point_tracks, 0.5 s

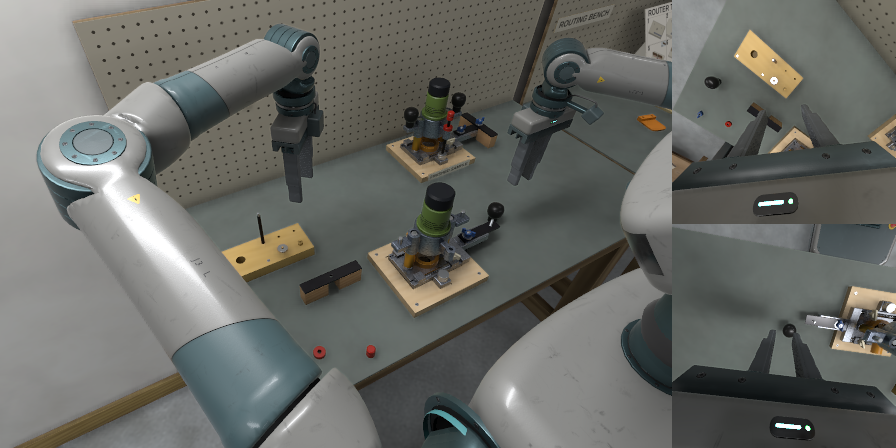R 410 -107 968, -1 70 71, -88 34 -34, 31. L -67 -79 845, 0 70 72, 23 -70 68, 64. Base. Camera 761, 0 -70 -71
0: (537.9, 128.4, 0.883)
1: (528.0, 171.3, 0.977)
2: (511.3, 178.2, 0.959)
10: (296.1, 129.7, 0.759)
11: (306.2, 169.2, 0.873)
12: (294.0, 196.6, 0.816)
base: (0.000, 0.000, 0.000)

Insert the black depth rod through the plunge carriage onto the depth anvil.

0: (537.8, 128.3, 0.883)
1: (528.0, 171.3, 0.977)
2: (511.3, 178.2, 0.959)
10: (248.6, 146.9, 0.799)
11: (259.8, 181.9, 0.914)
12: (253.5, 209.7, 0.856)
